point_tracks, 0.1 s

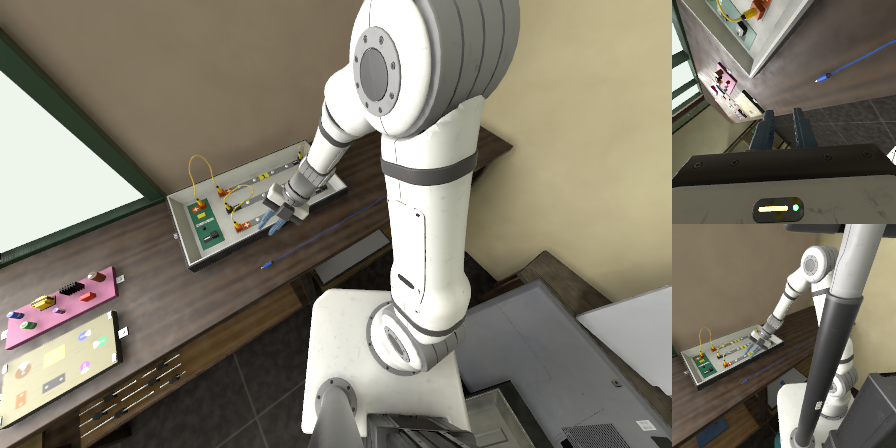R -191 10 622, -66 64 40, 75 50 44, 23. Camera 686, 0 -53 -85
0: (291.4, 197.1, 0.574)
1: (259.3, 222.7, 0.613)
2: (273.0, 230.4, 0.632)

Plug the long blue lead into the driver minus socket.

0: (293.3, 202.8, 0.581)
1: (261.6, 227.7, 0.620)
2: (274.6, 236.5, 0.633)
